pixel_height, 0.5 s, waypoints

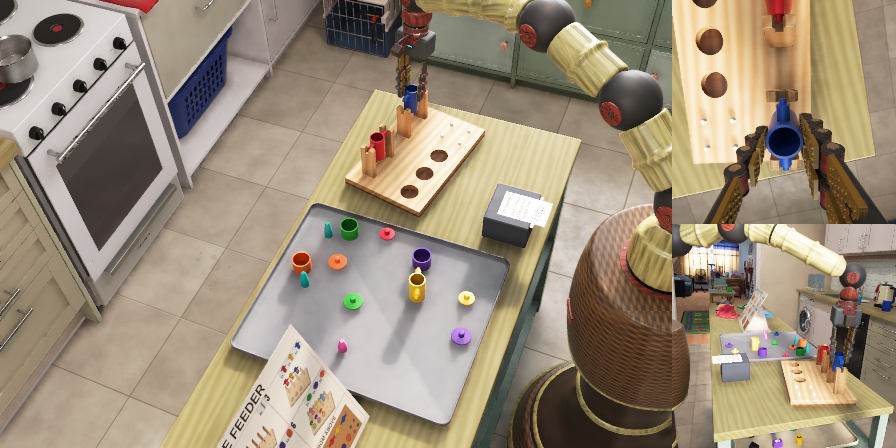R 93 1429 1598, -6 99 -9, -82 0 57, 36. Base. Camera 1580, -6 77 63, 100 7 0

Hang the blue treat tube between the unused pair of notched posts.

R411094137500500501495 B500500500
